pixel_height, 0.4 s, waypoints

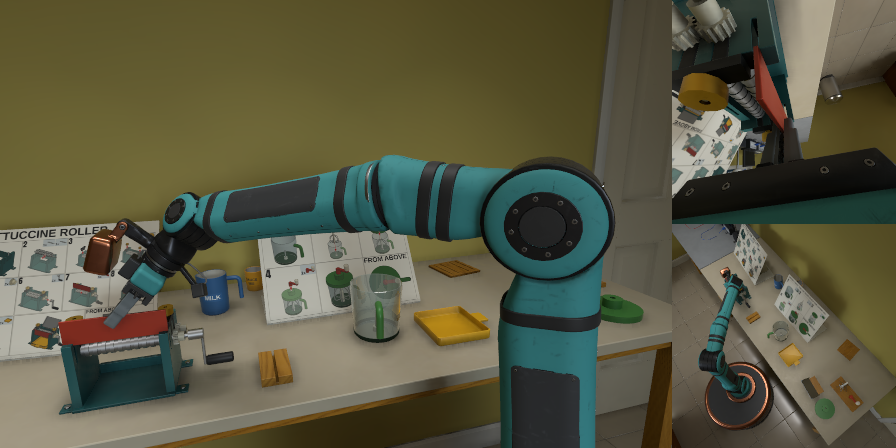R -403 312 659, -67 73 -17, 25 1 -97, 3. Base. Camera 472, -1 23 97, 100 3 0

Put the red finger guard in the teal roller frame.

R115326143500500500497 B500500500
